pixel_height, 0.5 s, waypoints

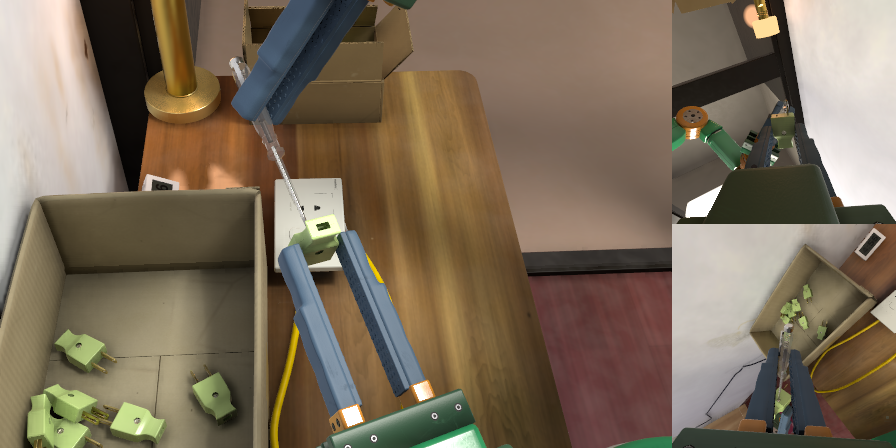R -41 339 399, -54 79 -29, 61 61 51, 12. L -3 381 303, -37 -32 88, -90 -13 -42, 25. Camera 642, 1 75 66, 100 -1 0

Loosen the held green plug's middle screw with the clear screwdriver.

R261093305499500500488 L322259262508507480475
